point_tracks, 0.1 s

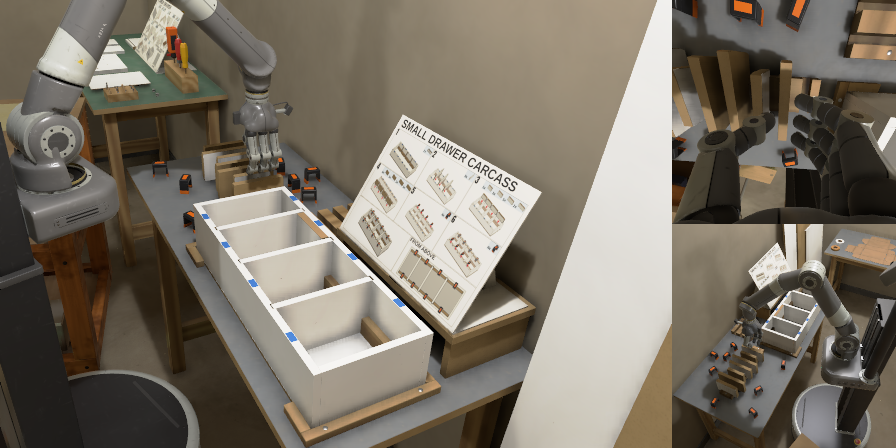R -214 -168 1640, -6 85 53, 48 49 -73, 23, tips 0 -24 175, 30 22 178, 0 23 178, -30 22 178. Base. Camera 835, 5 -86 -50
0: (256.0, 119.8, 1.576)
1: (253.2, 157.8, 1.655)
2: (259.4, 164.5, 1.624)
3: (0.000, -0.024, 0.175)
4: (0.030, 0.022, 0.178)
5: (0.000, 0.023, 0.178)
6: (-0.030, 0.022, 0.178)
base: (0.000, 0.000, 0.000)

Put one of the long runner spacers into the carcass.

0: (256.0, 122.6, 1.581)
1: (253.2, 160.3, 1.660)
2: (259.4, 167.1, 1.629)
3: (0.000, -0.025, 0.176)
